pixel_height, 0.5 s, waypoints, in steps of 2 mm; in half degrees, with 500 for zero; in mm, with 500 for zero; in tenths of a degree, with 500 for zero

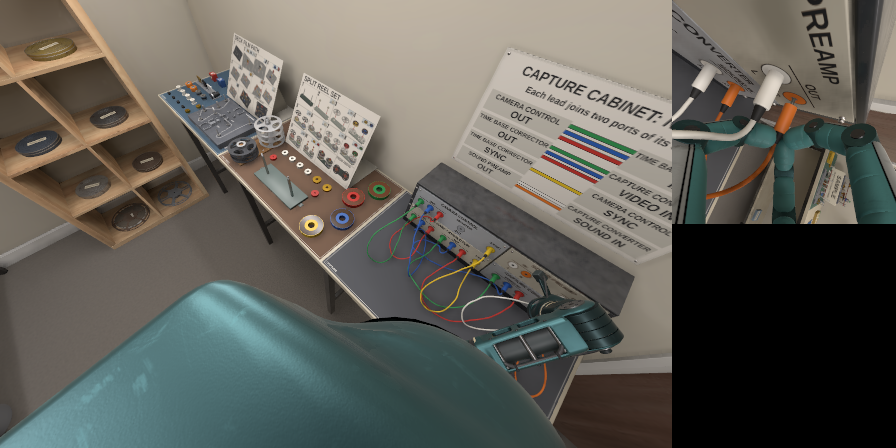R 575 612 116, 82 57 -1, 48 -69 -53, 3, tips 0 -17 136, 8 4 139, -3 2 138. Base. Camera 1614, 0 84 55, 100 0 0

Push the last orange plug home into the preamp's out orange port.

R576320503501497499497t500505497i488493491m510494491 B500500500
